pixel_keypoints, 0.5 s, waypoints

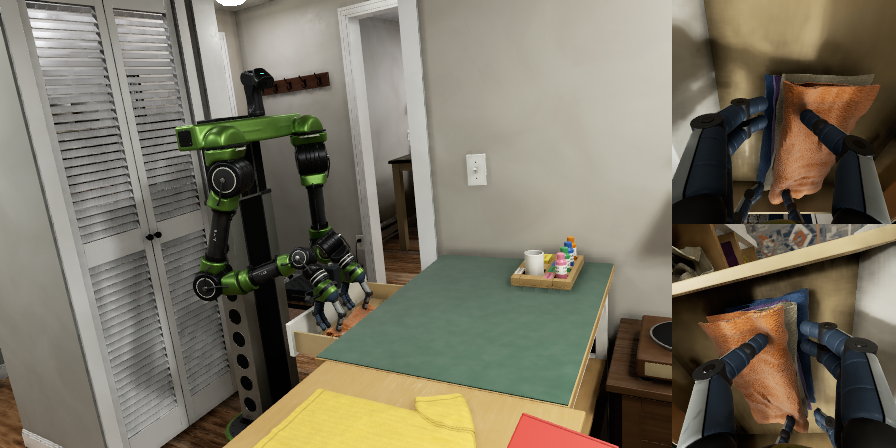R -13 326 1667, 17 97 18, -76 1 65, 35, tips 0 -27 146, 12 26 147, -12 26 147. L 76 281 1806, 16 97 19, 85 -4 -52, 35, tips 0 27 146, 12 -26 147, -12 -26 146. Base. Camera 1437, -12 -97 -22

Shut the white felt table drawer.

R484593505497646504482643507t500500500i500501500m500501500 L510566504524615503508614506t500500500i500499500m500499500 B500500500
